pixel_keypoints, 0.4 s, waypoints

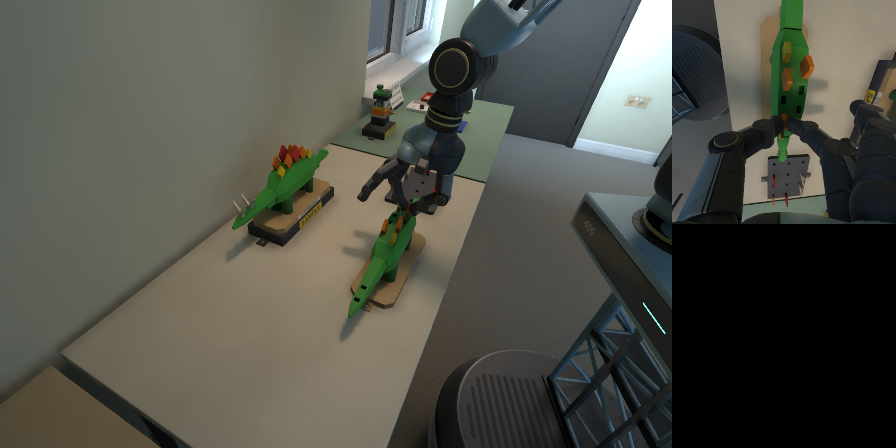R 155 -41 732, -16 74 65, -88 -41 26, 0, tips 0 -11 174, 30 95 176, 0 11 177, -30 95 176. Base. Camera 569, 2 -79 -61

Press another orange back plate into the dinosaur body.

R592393500580473499569465501t500497499i500500500m500503500r500501499
